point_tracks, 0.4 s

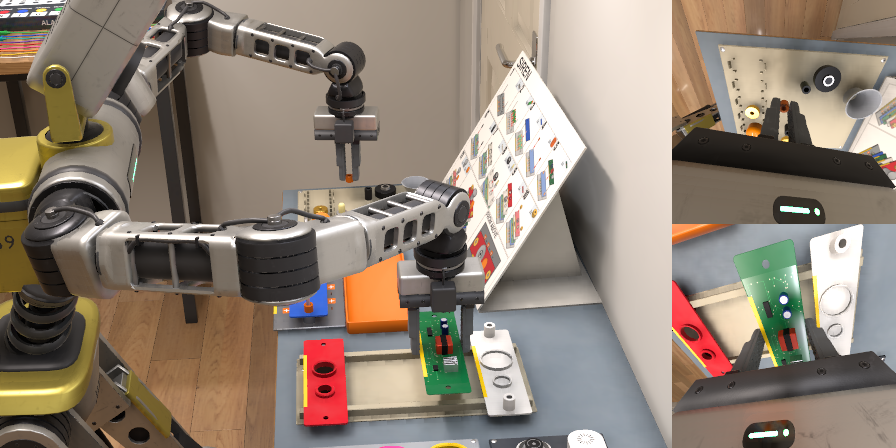R 142 162 1499, 4 88 47, 100 -5 0, 57. L 24 -93 1983, 5 88 47, 99 2 -15, 12. Base. Camera 912, -5 -88 -47
0: (439.3, 265.9, 1.442)
1: (411.1, 343.4, 1.498)
2: (467.4, 340.5, 1.499)
10: (345.3, 109.8, 1.927)
11: (357.3, 171.9, 1.981)
12: (339.4, 171.6, 1.985)
base: (0.000, 0.000, 0.000)

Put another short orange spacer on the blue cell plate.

0: (439.0, 265.9, 1.442)
1: (413.5, 343.3, 1.498)
2: (464.6, 340.5, 1.498)
10: (325.9, 113.2, 1.817)
11: (336.1, 180.4, 1.866)
12: (322.6, 176.9, 1.880)
